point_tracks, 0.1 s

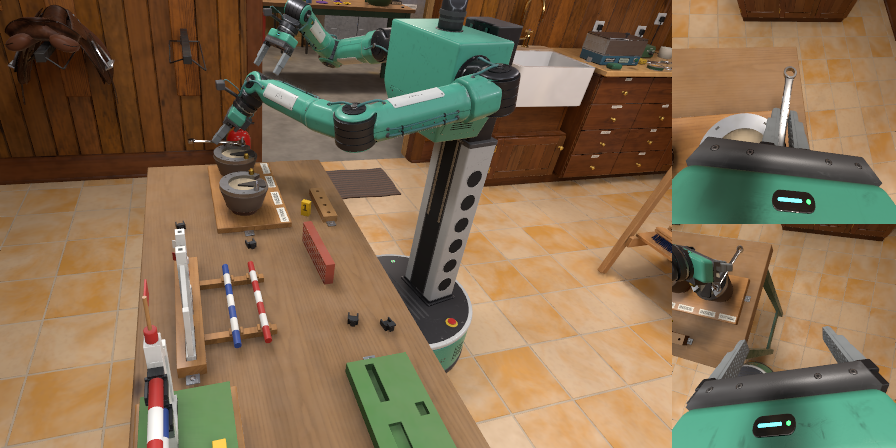R -234 -537 1573, -52 85 12, -63 -47 61, 110. L -359 -259 1398, -68 64 36, -6 -54 84, 13. Base. Camera 698, 9 -83 -55
0: (283.9, 33.6, 1.559)
1: (276.8, 70.4, 1.533)
2: (256.1, 60.4, 1.613)
10: (240.5, 108.5, 1.355)
11: (217.2, 135.2, 1.412)
12: (215.5, 139.4, 1.384)
base: (0.000, 0.000, 0.000)

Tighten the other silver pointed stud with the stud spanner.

0: (284.0, 33.6, 1.560)
1: (276.9, 70.3, 1.534)
2: (256.2, 60.4, 1.614)
10: (241.2, 107.9, 1.360)
11: (217.9, 134.4, 1.415)
12: (216.5, 136.9, 1.399)
